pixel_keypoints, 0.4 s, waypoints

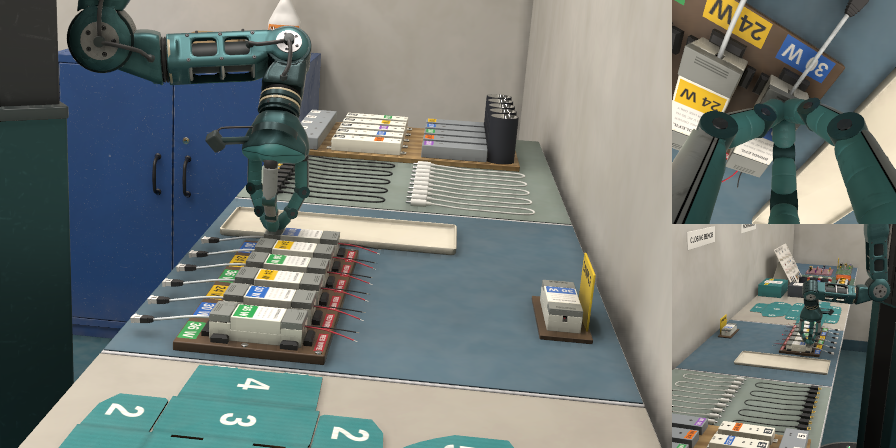R -91 -7 1425, -5 96 29, 12 -28 95, 0, tips 0 -7 153, 6 3 154, -7 4 152. Base. Camera 462, 5 -96 -28

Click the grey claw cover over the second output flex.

R432382457426510457434503460t500508496i490494495m507496496 B500500500
